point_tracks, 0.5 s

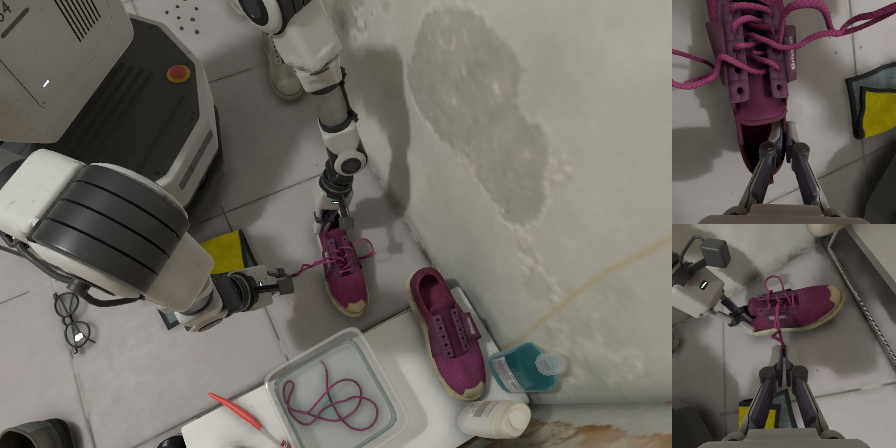R -91 103 834, 54 -10 83, 21 98 -2, 2. L -34 6 959, -25 64 72, -94 2 -34, 3. Camera 947, 5 -40 -91
0: (245.3, 288.9, 0.734)
1: (287.8, 269.5, 0.834)
2: (290.2, 280.4, 0.834)
10: (332.9, 188.4, 0.872)
11: (315.1, 225.7, 0.955)
12: (324.8, 225.4, 0.963)

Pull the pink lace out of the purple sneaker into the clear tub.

0: (242.1, 289.5, 0.741)
1: (284.7, 270.7, 0.841)
2: (286.8, 280.6, 0.841)
10: (331.9, 189.0, 0.877)
11: (314.5, 226.2, 0.960)
12: (323.0, 226.0, 0.967)
